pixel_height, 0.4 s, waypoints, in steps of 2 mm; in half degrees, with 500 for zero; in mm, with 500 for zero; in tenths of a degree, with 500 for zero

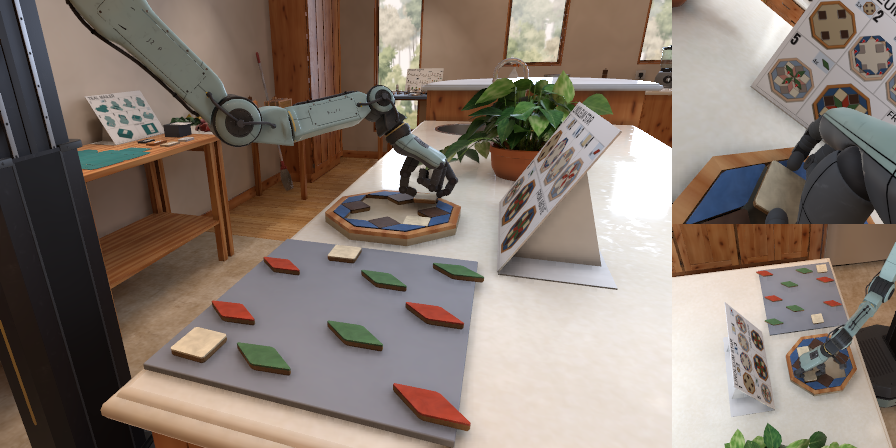R 218 342 1060, 0 100 0, 94 0 -34, 30, tips 21 23 131, 22 90 131, 8 54 76, -14 51 68. Base. Camera 1297, -1 36 93, 100 3 0

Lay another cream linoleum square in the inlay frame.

R426200473500501500485t500506499i501495499m500500500r500499500 B500500500
